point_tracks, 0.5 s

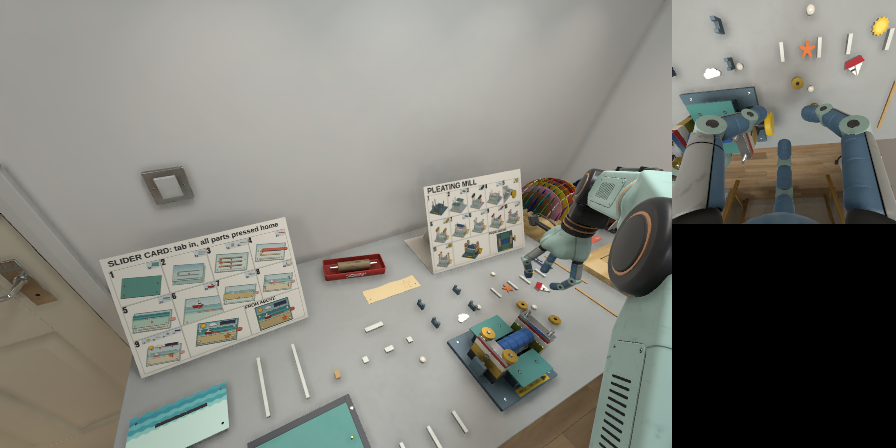R 537 133 659, 0 80 60, 97 14 -18, 46, tips 0 -31 147, 27 15 146, -26 16 146. Base. Camera 669, 0 -80 -60
0: (567.7, 239.1, 0.587)
1: (528.0, 272.3, 0.665)
2: (556.5, 276.6, 0.653)
3: (0.000, -0.031, 0.147)
4: (0.027, 0.015, 0.146)
5: (-0.026, 0.016, 0.146)
base: (0.000, 0.000, 0.000)

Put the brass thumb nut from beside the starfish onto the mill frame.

0: (552.0, 262.5, 0.659)
1: (518.9, 291.3, 0.733)
2: (542.6, 292.0, 0.731)
3: (0.000, -0.032, 0.146)
4: (0.028, 0.016, 0.146)
5: (-0.027, 0.017, 0.147)
